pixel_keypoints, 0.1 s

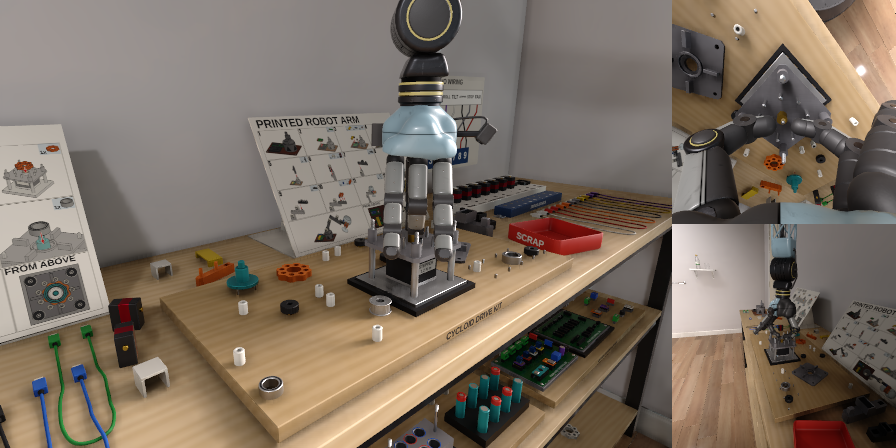R 116 7 603, 1 96 28, -16 28 -95, 17, tips 0 -22 157, 30 123 159, 0 19 159, -30 123 159. Camera 293, -1 -96 -29

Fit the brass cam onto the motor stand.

R580372490575487509576505470t500489502i500503497m500514503r500503497
